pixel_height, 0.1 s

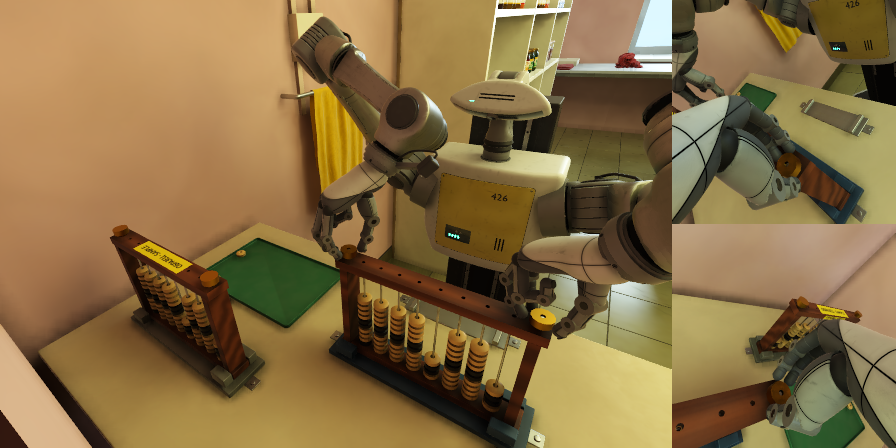R 2 333 500, 0 100 1, -99 0 -17, 29, tips 15 27 134, 26 71 135, 7 74 135, -11 46 60. L 246 335 323, 1 100 0, 48 -1 -88, 29, tips 15 -30 134, 26 -75 136, 6 -75 136, -11 -47 60. Base. Camera 577, -3 49 87, 100 6 0

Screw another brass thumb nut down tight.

R347247244499445499501t500500499i500502500m500500500r500499503 L544315244500445501501t500501500i499501500m501501500r500501505 B500500500
